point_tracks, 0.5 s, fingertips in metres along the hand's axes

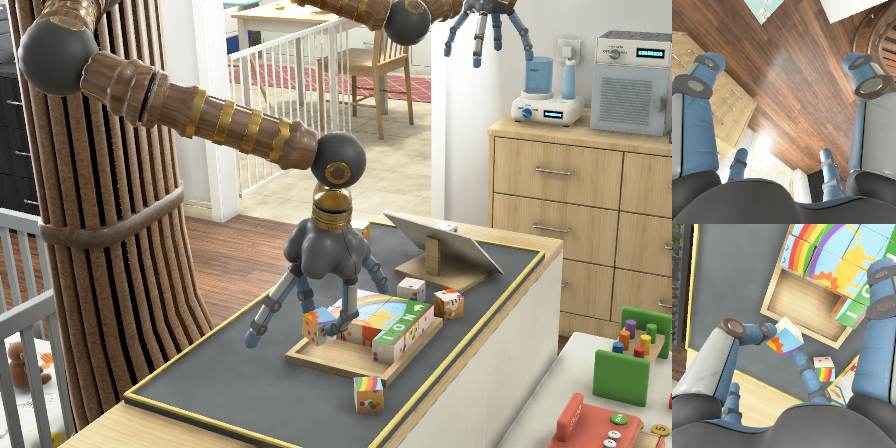R -25 146 1479, -10 84 53, 62 47 -63, 36, tips 0 -28 179, 132 0 168, 0 28 179, -132 0 168. L 403 -453 2464, 4 93 37, -39 36 -85, 195, tips 0 110 179, 110 0 179, 0 -110 179, -110 0 179. Base. Camera 801, -4 -93 -37
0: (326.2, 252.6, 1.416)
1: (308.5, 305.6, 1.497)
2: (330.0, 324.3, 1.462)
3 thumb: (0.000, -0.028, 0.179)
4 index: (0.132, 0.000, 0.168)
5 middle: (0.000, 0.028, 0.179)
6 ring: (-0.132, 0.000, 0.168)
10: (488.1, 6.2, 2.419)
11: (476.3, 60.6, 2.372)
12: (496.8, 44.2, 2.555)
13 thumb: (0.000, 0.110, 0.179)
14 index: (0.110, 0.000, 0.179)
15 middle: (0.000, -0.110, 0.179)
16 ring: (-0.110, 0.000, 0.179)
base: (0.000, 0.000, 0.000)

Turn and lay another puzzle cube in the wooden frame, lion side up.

0: (338.4, 253.9, 1.422)
1: (349.2, 298.9, 1.515)
2: (344.9, 317.4, 1.485)
3 thumb: (0.000, -0.024, 0.178)
5 middle: (0.000, 0.022, 0.177)
6 ring: (-0.133, 0.000, 0.168)
10: (488.1, 6.3, 2.419)
11: (476.3, 60.7, 2.373)
12: (496.7, 44.3, 2.555)
